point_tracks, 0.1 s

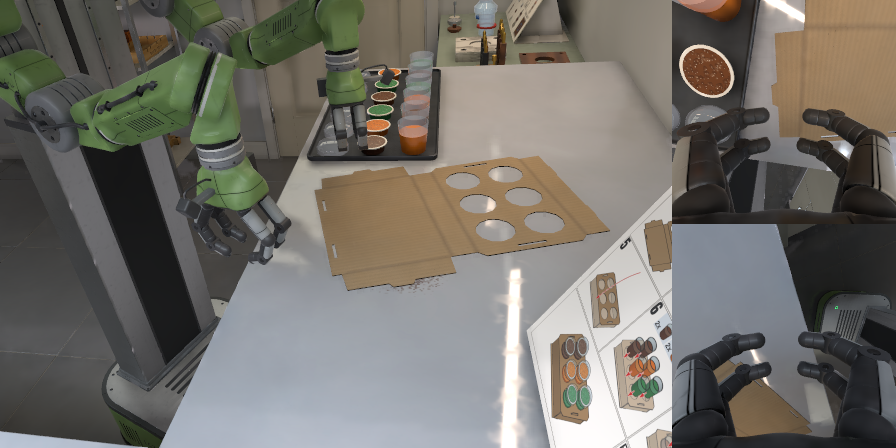R -126 40 800, 12 82 55, -87 -18 46, 32, tips 18 -26 131, 18 22 131, -18 22 131, -18 -22 131. L 29 -148 1060, 11 86 50, 8 49 -87, 32, tips 18 26 131, 18 -22 131, -18 -22 131, -18 22 131. Base. Camera 545, -9 -82 -56
0: (227.9, 178.5, 0.734)
1: (261.7, 254.9, 0.788)
2: (232.7, 247.6, 0.812)
3: (0.018, -0.026, 0.131)
4: (0.018, 0.022, 0.131)
5: (-0.018, 0.022, 0.131)
6: (-0.018, -0.022, 0.131)
10: (343.7, 82.6, 1.000)
11: (351.5, 150.1, 1.037)
12: (348.7, 139.9, 1.082)
13: (0.018, 0.026, 0.131)
14: (0.018, -0.022, 0.131)
15: (-0.018, -0.022, 0.131)
16: (-0.018, 0.022, 0.131)
base: (0.000, 0.000, 0.000)

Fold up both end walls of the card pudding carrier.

0: (241.1, 177.8, 0.733)
1: (276.7, 251.3, 0.793)
2: (243.5, 249.4, 0.807)
10: (330.1, 89.0, 0.996)
11: (338.4, 155.9, 1.035)
12: (335.2, 146.5, 1.076)
13: (0.018, 0.022, 0.131)
14: (0.018, -0.022, 0.130)
15: (-0.018, -0.022, 0.130)
16: (-0.018, 0.022, 0.130)
